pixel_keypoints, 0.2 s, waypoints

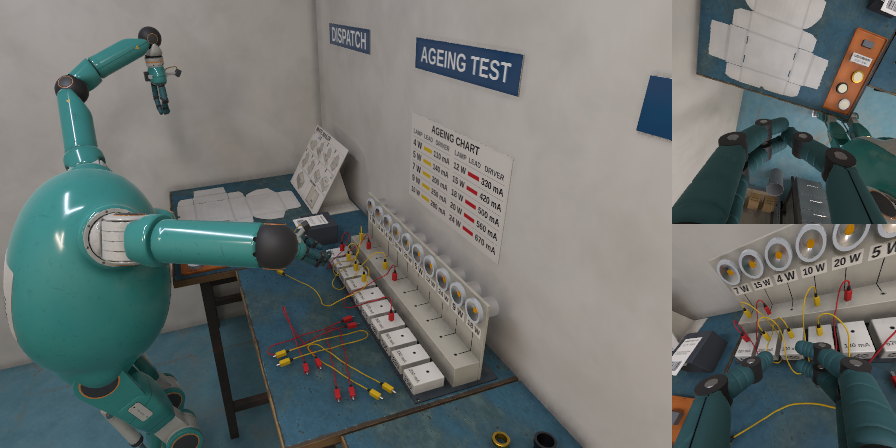R -41 80 1349, 69 20 70, 46 61 -64, 24, tips 0 -21 146, 12 20 147, -12 20 146. L -604 -402 1635, 3 89 45, 54 36 -76, 0, tips 0 6 145, 12 -3 146, -12 -3 146. Base. Camera 824, -3 -89 -45

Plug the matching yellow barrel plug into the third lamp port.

R446505518470520520473540516t500500500i500500500m500500500 L322276500329329498328327502t500498499i500501499m500501499 B500500500
